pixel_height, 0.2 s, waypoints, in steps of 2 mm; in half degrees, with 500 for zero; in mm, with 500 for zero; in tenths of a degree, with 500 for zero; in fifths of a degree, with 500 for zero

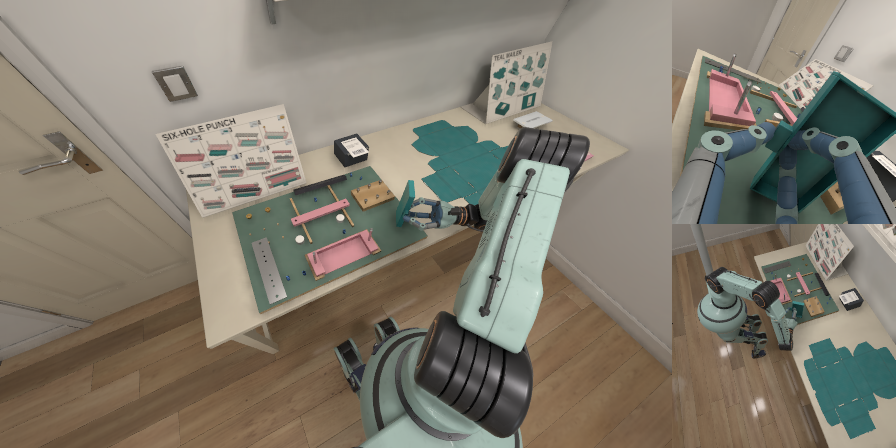R 231 585 439, -100 0 5, 5 0 100, 11, tips 0 -19 147, 6 9 143, -7 9 143. Base. Head -26 56. Camera 1469, 0 83 56, 100 0 0

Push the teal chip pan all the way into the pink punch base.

R407211447500500500489t500518492i491488492m509489493 B500500500
